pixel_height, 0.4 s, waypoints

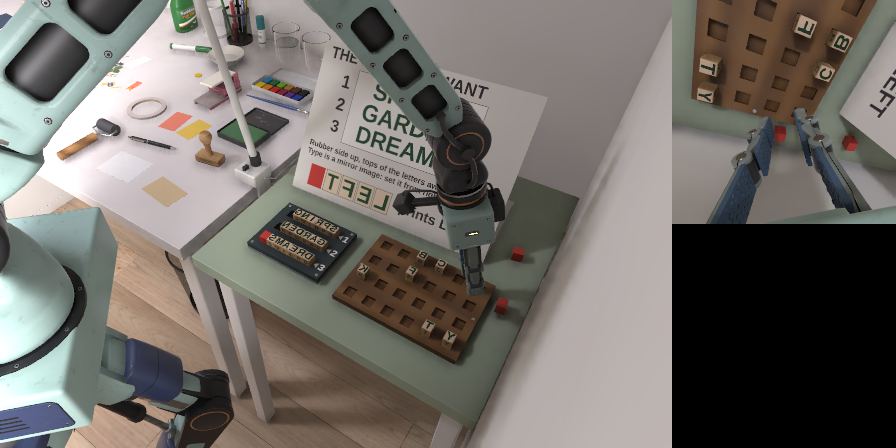R 212 600 479, 26 97 0, -3 0 100, 28. Base. Camera 673, 0 71 70, 100 1 0

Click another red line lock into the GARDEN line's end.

R512284071498556493500 B500500500
